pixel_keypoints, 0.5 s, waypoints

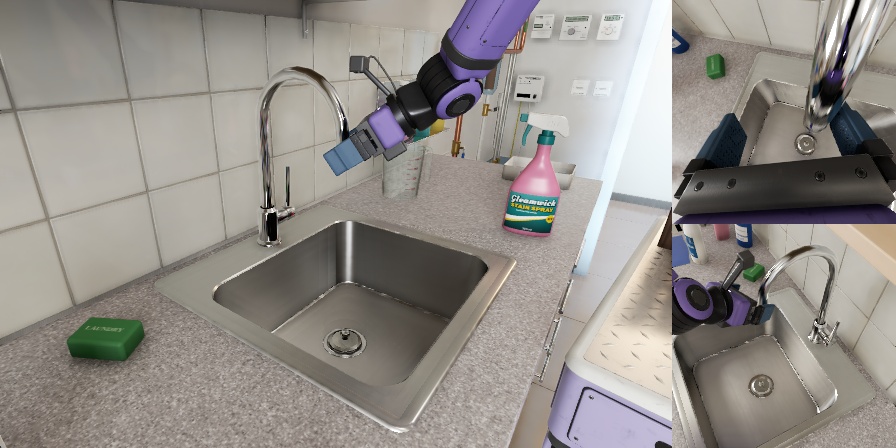R 10 -114 639, -81 46 37, 19 -39 90, 94. Camera 1298, 1 -91 -40

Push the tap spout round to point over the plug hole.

R615326503
